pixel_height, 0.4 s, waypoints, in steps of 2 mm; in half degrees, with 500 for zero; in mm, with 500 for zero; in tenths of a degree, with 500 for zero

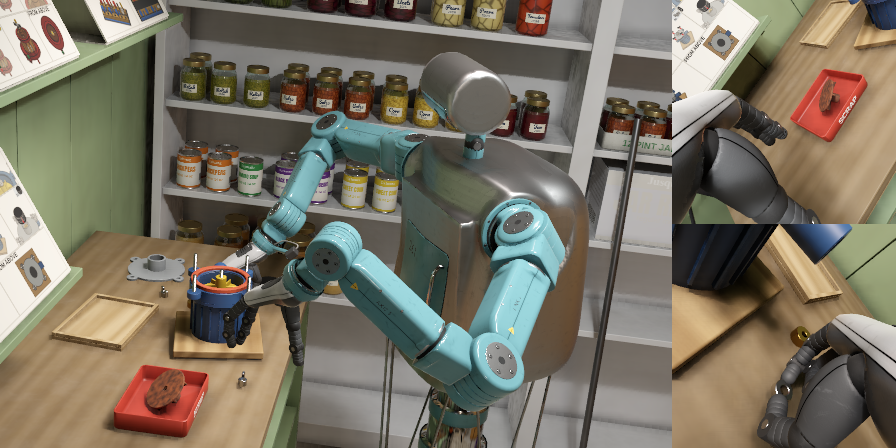R -143 887 1849, 0 100 0, -97 0 -23, 6, tips 18 32 106, 18 61 108, 6 45 64. L -45 669 1237, 0 100 1, 89 0 -45, 95, tips 15 9 124, 21 -98 126, 4 -103 126. Base. Camera 1760, 3 35 94, 100 -9 0

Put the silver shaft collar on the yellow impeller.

R235252500500500500496t500502499i501496498m500500500 L265346546500500500501t500500500i500496498m500500500 B500500500
